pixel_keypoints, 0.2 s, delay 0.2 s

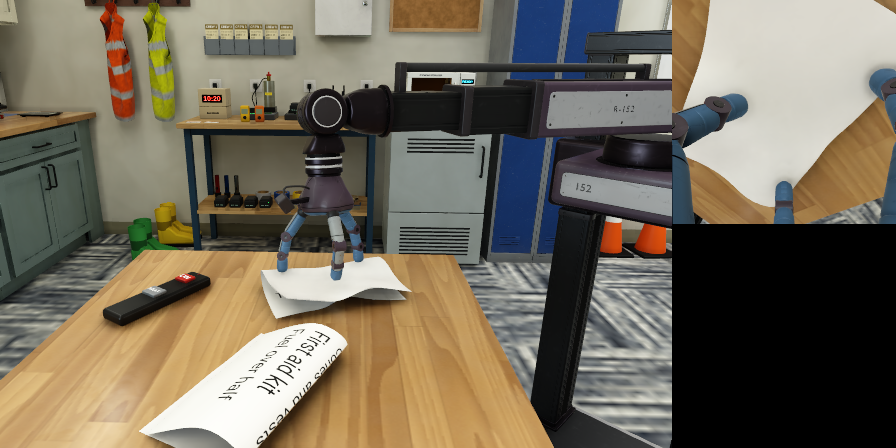R -13 68 818, 4 98 18, -31 -16 94, 115, tips 0 -40 146, 68 39 147, -68 39 147. Camera 1260, 1 -95 -31

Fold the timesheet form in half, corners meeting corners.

R488461504504585501480553506t500500500i500500500m500500500
